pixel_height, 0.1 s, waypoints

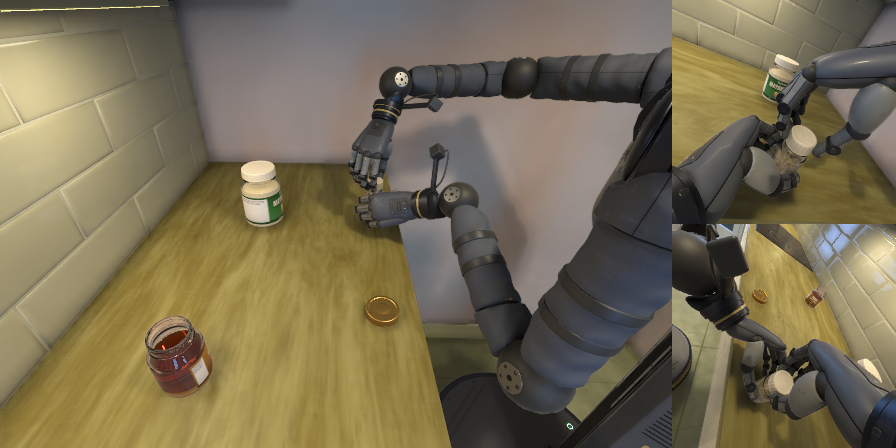R 96 350 679, 0 100 1, -50 1 -86, 33, tips 15 23 124, 21 71 126, 4 71 125, -13 66 122, -28 69 110. L 94 405 677, -22 52 83, 97 0 25, 37, tips 16 -19 125, 21 -70 126, 4 -71 126, -12 -67 122, -28 -65 109. Camera 450, 0 57 82, 100 -1 0

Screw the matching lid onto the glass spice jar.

R375181100500558501484t505541482i499475492m500487496r500500500l500498500 L372201044500500500483t504456483i499523492m500514495r500505499l500499500
